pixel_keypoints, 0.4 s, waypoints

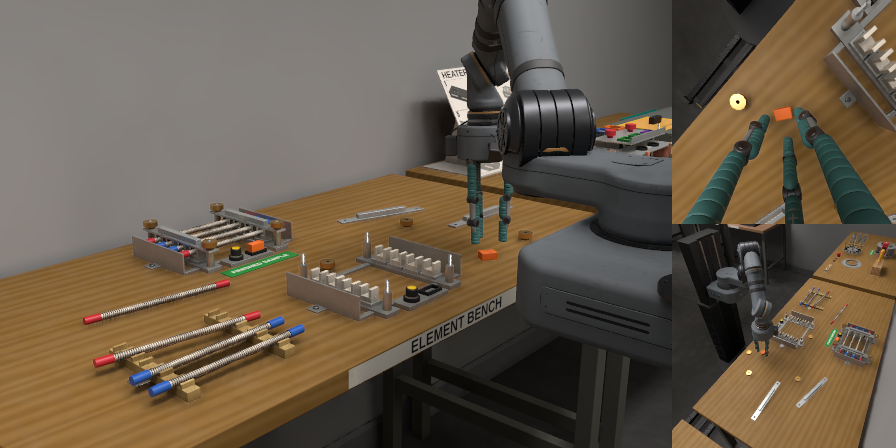R 274 17 1461, 4 98 18, -72 15 -67, 45. Base. Camera 487, -1 -96 -29

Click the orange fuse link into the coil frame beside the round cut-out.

R646434506657525506636535506 B500500500
